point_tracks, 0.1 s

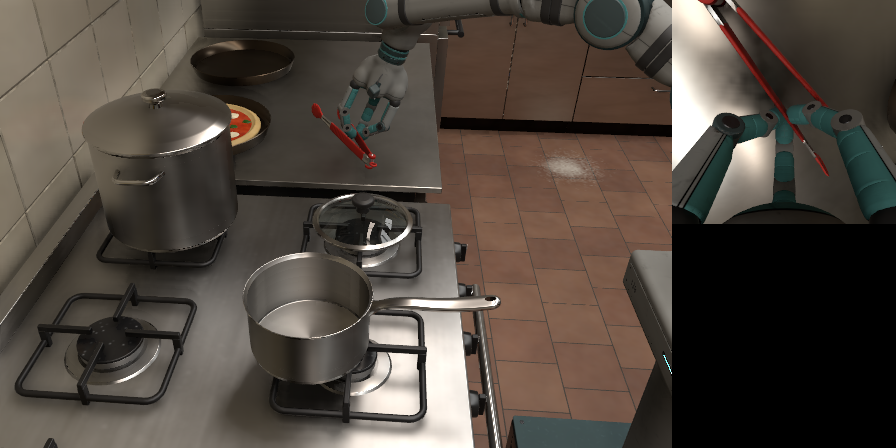R 50 -200 1453, -34 77 54, -67 -60 44, 0, tips 0 -7 177, 12 7 176, -7 5 178. Camera 1604, 0 -82 -57
0: (378.5, 83.5, 1.388)
1: (361.1, 134.4, 1.448)
2: (354.9, 129.4, 1.457)
3: (0.000, -0.007, 0.177)
4: (0.012, 0.007, 0.176)
5: (-0.007, 0.005, 0.178)

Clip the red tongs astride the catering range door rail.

0: (379.6, 83.9, 1.385)
1: (367.1, 138.7, 1.436)
2: (351.5, 129.1, 1.451)
3: (0.000, 0.017, 0.160)
4: (-0.017, -0.010, 0.152)
5: (0.024, -0.014, 0.150)
